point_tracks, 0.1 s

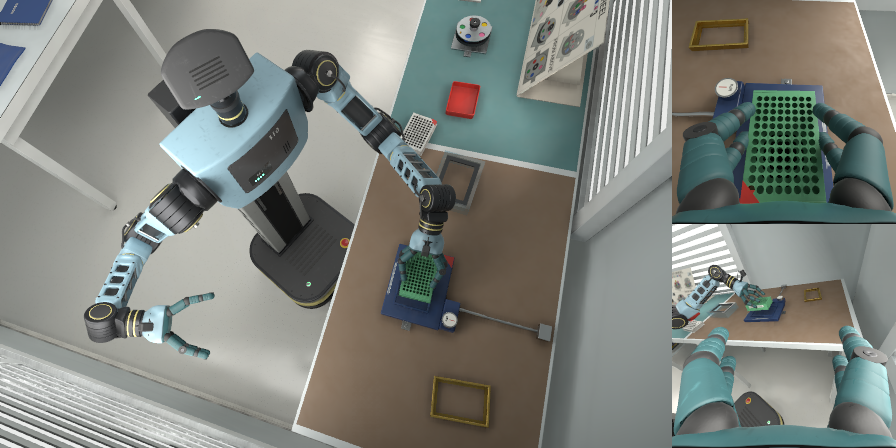R -301 233 996, 98 7 18, -4 99 -15, 112, tips 19 -66 131, 19 66 131, -19 66 131, -19 -66 131. L 219 138 1131, -12 91 40, -96 -21 20, 59, tips 19 38 131, 19 -38 131, -19 -45 131, -19 45 131. Base. Camera 1218, -12 -36 -93
0: (149.7, 322.5, 0.975)
1: (207.0, 294.9, 1.006)
2: (202.2, 353.3, 0.986)
3: (0.019, -0.066, 0.131)
4: (0.019, 0.066, 0.131)
5: (-0.019, 0.066, 0.131)
6: (-0.019, -0.066, 0.131)
10: (427.7, 234.4, 1.083)
11: (403.5, 271.9, 1.139)
12: (433.4, 279.1, 1.123)
13: (0.019, 0.038, 0.131)
14: (0.019, -0.038, 0.131)
15: (-0.019, -0.045, 0.131)
16: (-0.019, 0.045, 0.131)
base: (0.000, 0.000, 0.000)

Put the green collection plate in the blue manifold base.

0: (149.7, 322.4, 0.975)
1: (207.0, 294.8, 1.006)
2: (202.2, 353.2, 0.985)
10: (424.5, 241.3, 1.093)
11: (400.2, 277.9, 1.149)
12: (429.9, 285.7, 1.132)
15: (-0.019, 0.003, 0.119)
16: (-0.019, -0.003, 0.119)
